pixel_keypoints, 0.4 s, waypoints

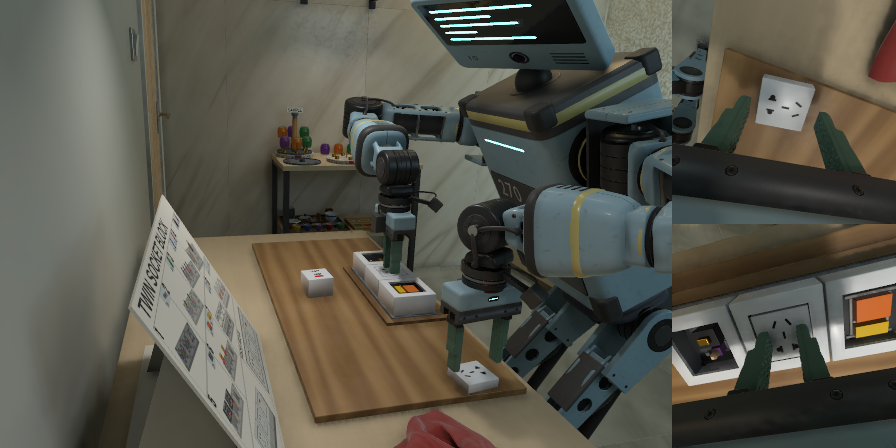R 117 86 1111, -2 96 28, 27 28 -92, 26. L 211 202 798, -3 96 28, -92 8 -37, 66. Base. Camera 460, 3 -96 -28

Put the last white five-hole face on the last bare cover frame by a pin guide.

R534463493528542492535552492 L645604508616719511654707504 B500500500
